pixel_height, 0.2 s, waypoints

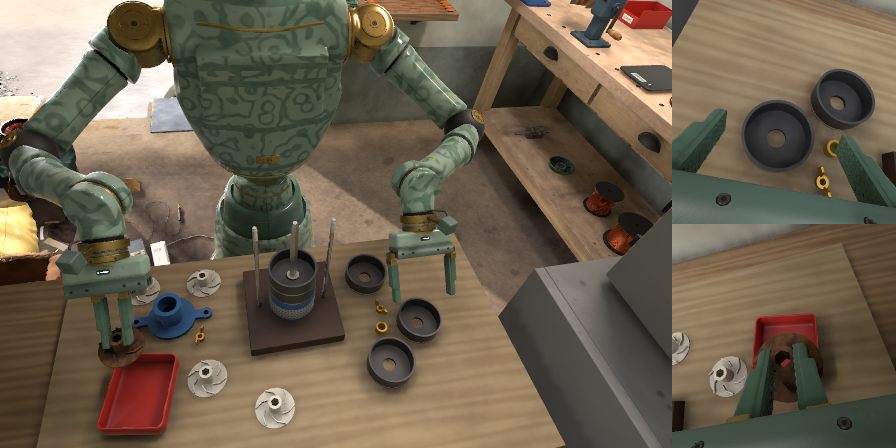R -274 632 303, 16 71 -69, -97 1 -22, 18. L 239 680 448, 16 70 -70, -97 0 -22, 102. Base. Camera 782, 7 74 67, 100 -10 0

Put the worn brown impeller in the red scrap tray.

R117338148501501500482 L423292100499499499500 B500500500
